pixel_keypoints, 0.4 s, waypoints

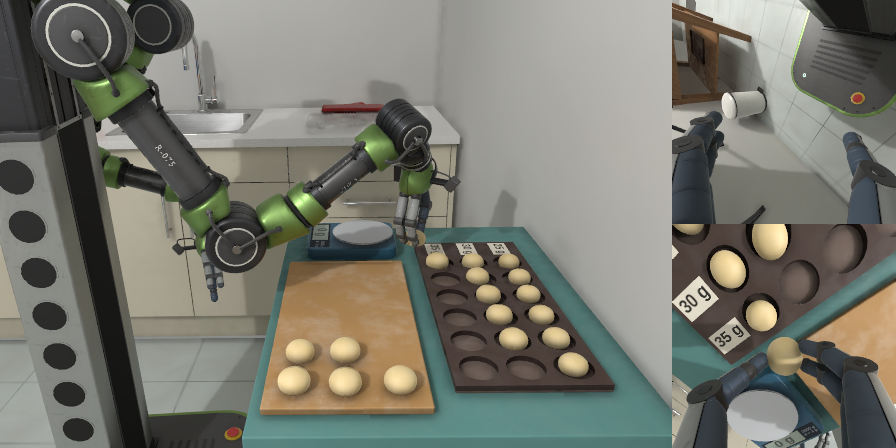R 155 17 1066, 2 93 37, -52 33 -79, 32, tips 0 -25 145, 12 24 147, -12 24 146. L -296 160 1320, 21 93 -29, -22 33 92, 126, tips 0 75 145, 12 -74 147, -12 -74 147. Base. Camera 1351, -2 -93 -38

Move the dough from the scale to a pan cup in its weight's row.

R611466455610550452604562462t500507498i500492498m500492498 L372527500 B500501500
